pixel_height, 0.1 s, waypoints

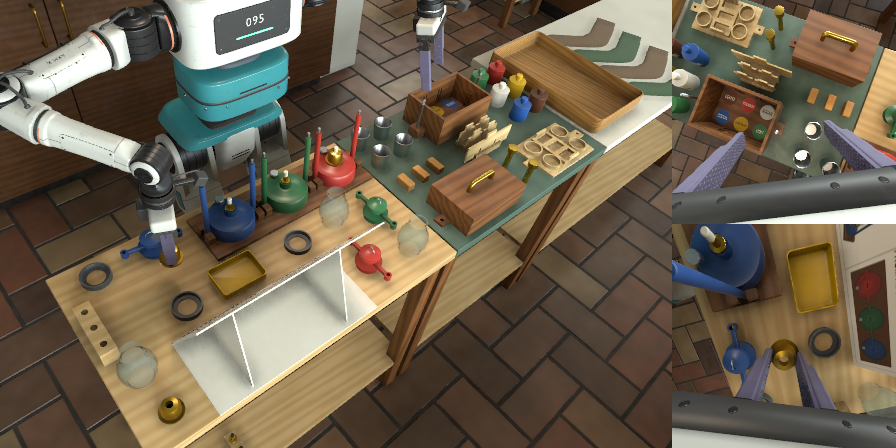R -268 971 721, 0 100 -1, 30 -1 -95, 39. L 348 830 1272, 24 97 -9, -36 0 -93, 128. Base. Camera 1059, 8 76 65, 100 -10 0

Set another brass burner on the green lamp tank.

R200230104501452500494 L432071230500500500500 B500500500
